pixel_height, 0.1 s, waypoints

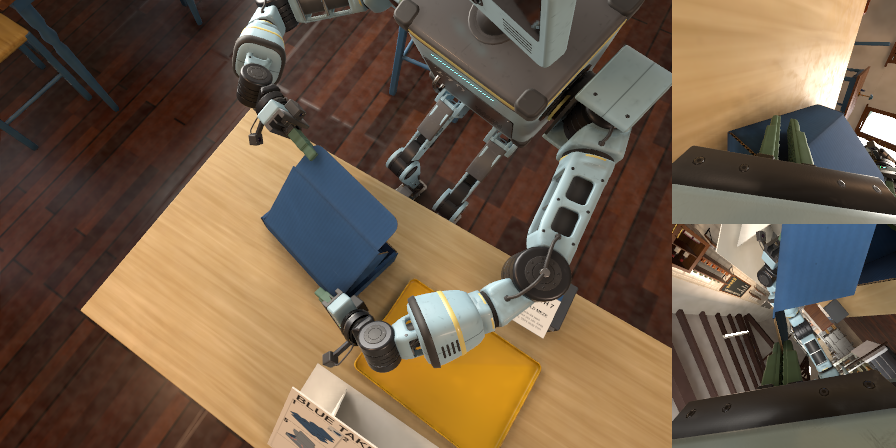R -66 714 400, 62 4 -79, 36 88 32, 2. L -51 897 138, -55 63 54, -39 -77 50, 12. Base. Camera 946, -2 94 33, 100 2 0

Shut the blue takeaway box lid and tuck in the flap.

R312154227485501515498 L322295049 B500500500
